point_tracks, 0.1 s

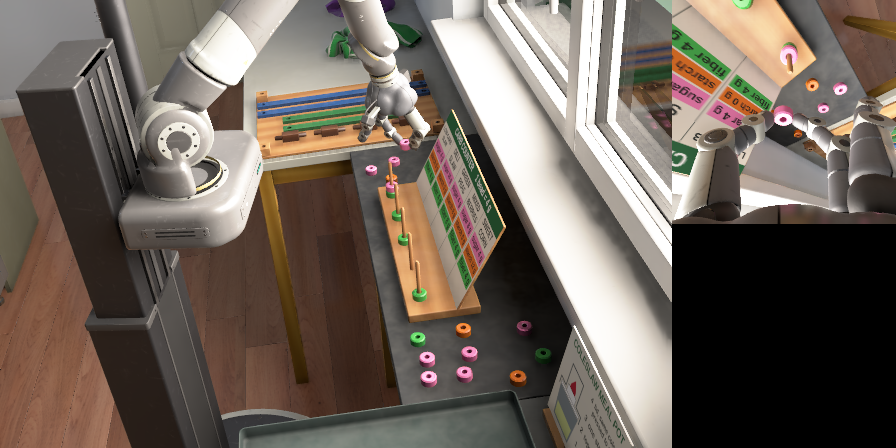R 156 -193 1906, 29 65 70, -75 -31 59, 23, tips 0 -25 175, 30 104 173, 0 21 178, -30 98 174. Camera 1083, -11 -82 -56
0: (391.0, 97.9, 1.822)
1: (411.4, 140.1, 1.894)
2: (396.3, 135.4, 1.919)
3: (0.000, -0.025, 0.175)
4: (0.030, 0.104, 0.173)
5: (0.000, 0.021, 0.178)
6: (-0.030, 0.098, 0.174)

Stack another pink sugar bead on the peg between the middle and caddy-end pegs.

0: (387.9, 106.2, 1.777)
1: (405.7, 148.3, 1.854)
2: (395.4, 145.1, 1.870)
3: (0.000, -0.021, 0.174)
4: (0.030, 0.109, 0.170)
5: (0.000, 0.013, 0.175)
6: (-0.030, 0.096, 0.176)
